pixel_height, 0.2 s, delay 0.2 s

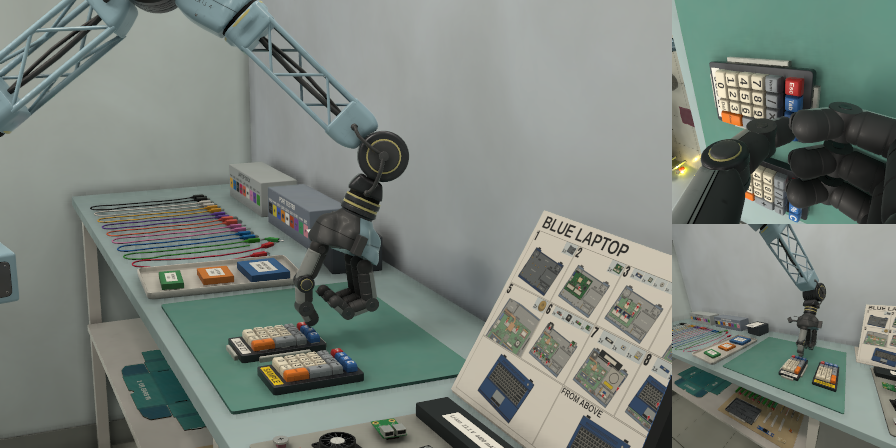R -40 500 1449, -41 90 -14, 85 43 29, 0, tips 0 0 176, 30 14 132, 0 15 132, -30 14 132. Camera 561, 0 24 97, 100 1 0

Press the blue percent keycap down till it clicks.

R312322045t500500500i500500500m500500500r500501500
